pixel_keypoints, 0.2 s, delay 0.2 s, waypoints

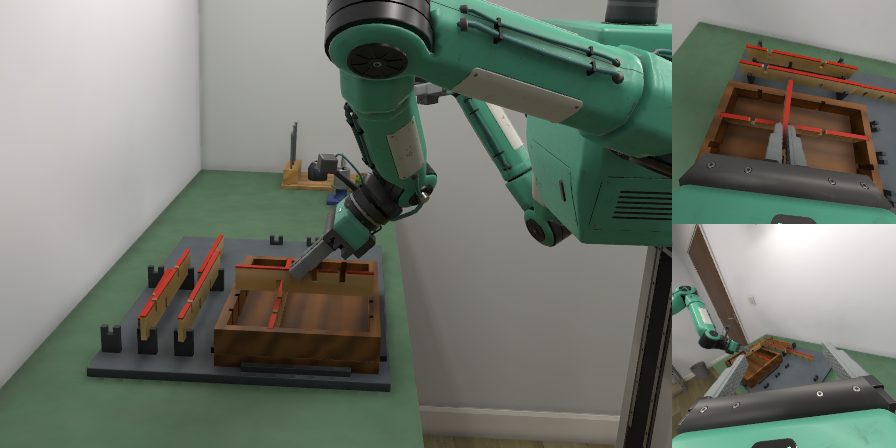R 122 -277 1553, -75 23 -62, -66 -19 72, 110. L -54 66 1122, -72 65 23, 4 -30 95, 6. Base. Camera 510, 4 -96 -29

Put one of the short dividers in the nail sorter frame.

R598286499582299499536293499 L522494502463570500462577505 B500500500
